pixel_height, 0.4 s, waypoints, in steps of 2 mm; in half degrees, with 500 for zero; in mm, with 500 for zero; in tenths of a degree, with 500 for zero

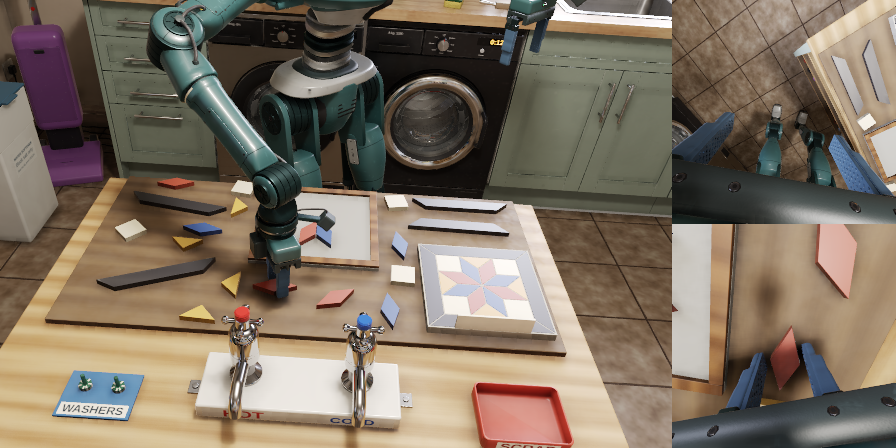R -66 716 746, 0 100 0, 39 0 -92, 41. L 423 436 1192, 0 100 0, -72 0 -69, 110. Base. Camera 1546, 3 61 79, 100 -5 0

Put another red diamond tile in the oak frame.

R277280415500500500485 L520051555 B500500500
